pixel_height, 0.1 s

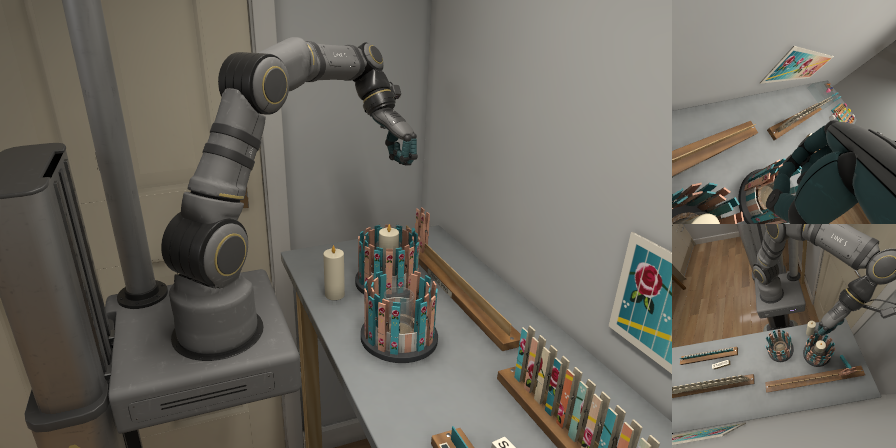R 122 354 1013, 0 100 0, 56 0 -83, 0, tips 15 37 89, 16 45 90, 5 37 56. Base. Camera 634, -1 43 90, 100 2 0

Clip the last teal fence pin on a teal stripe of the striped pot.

R400165280500500500504t500485513i497518515m500500503 B500500500
